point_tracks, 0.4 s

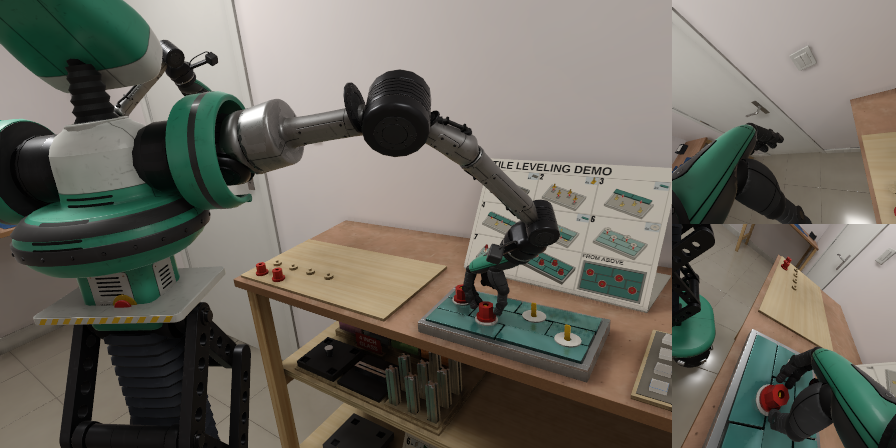R 304 163 925, 14 93 34, -58 -20 79, 35, tips 15 22 124, 24 72 126, 6 72 125, -10 40 66, -22 39 60. L -361 -287 1322, 13 93 33, -18 35 -92, 96, tips 15 12 123, 21 -106 124, 4 -106 125, -13 -107 122, -28 -104 102. Base. Camera 1412, -13 -93 -33
0: (484.2, 249.8, 0.885)
1: (497.8, 308.9, 0.903)
2: (474.7, 299.7, 0.947)
3: (0.015, 0.022, 0.124)
4: (0.024, 0.072, 0.126)
5: (0.006, 0.072, 0.125)
6: (-0.010, 0.040, 0.066)
7: (-0.022, 0.039, 0.060)
10: (199.8, 79.9, 1.283)
11: (200.4, 126.4, 1.269)
12: (217.8, 120.3, 1.375)
13: (0.015, 0.012, 0.123)
14: (0.021, -0.106, 0.124)
15: (0.004, -0.106, 0.125)
16: (-0.013, -0.107, 0.122)
17: (-0.028, -0.104, 0.102)
base: (0.000, 0.000, 0.000)

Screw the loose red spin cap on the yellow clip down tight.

0: (483.5, 249.8, 0.886)
1: (499.0, 302.9, 0.924)
2: (471.3, 306.0, 0.927)
7: (-0.021, 0.039, 0.060)
10: (199.9, 80.0, 1.283)
11: (200.5, 126.3, 1.269)
12: (217.8, 120.4, 1.376)
